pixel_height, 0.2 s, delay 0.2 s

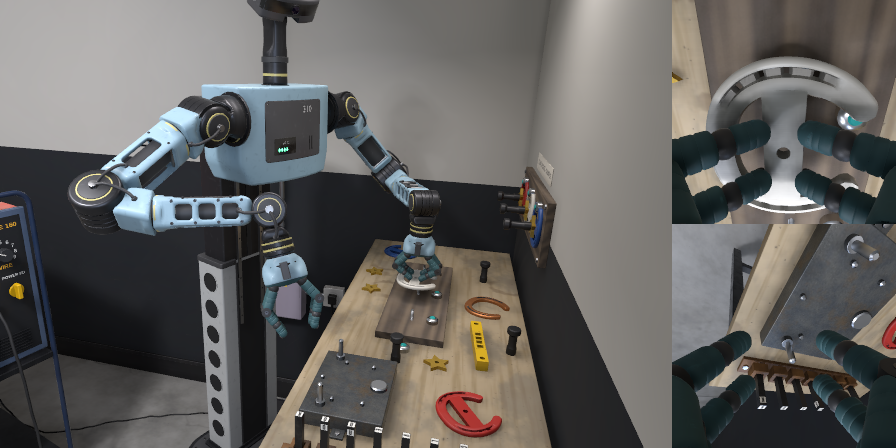R -61 463 823, 26 92 -29, 95 -20 24, 44, tips 19 -30 131, 19 30 131, -19 30 131, -19 -30 131. L 232 547 1224, -2 100 1, 96 2 -26, 15, tips 19 15 109, 19 -16 110, -19 -16 110, -19 15 109. Base. Camera 609, 1 30 95, 100 -3 0

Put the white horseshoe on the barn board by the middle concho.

R296323146t500500500i500500500m500500500r500500500 L418284047500500500485t500492494i500512491m500512491r500487491 B500500500
